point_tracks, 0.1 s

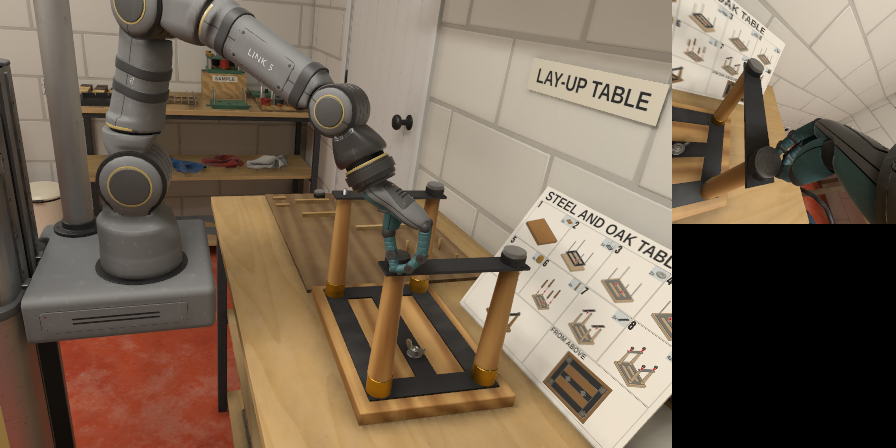R 86 54 679, -9 91 40, 86 27 -42, 0, tips 5 35 103, 21 50 105, 5 42 103. Base. Camera 571, 9 -91 -40
0: (413.1, 177.8, 0.631)
1: (392.7, 261.0, 0.684)
2: (406.5, 265.6, 0.675)
3: (0.005, 0.035, 0.103)
4: (0.021, 0.050, 0.105)
5: (0.005, 0.042, 0.103)
base: (0.000, 0.000, 0.000)

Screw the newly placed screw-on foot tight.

0: (414.7, 177.8, 0.634)
1: (394.8, 260.3, 0.687)
2: (407.5, 265.6, 0.676)
3: (0.016, 0.064, 0.087)
4: (0.017, 0.033, 0.098)
5: (0.004, 0.032, 0.097)
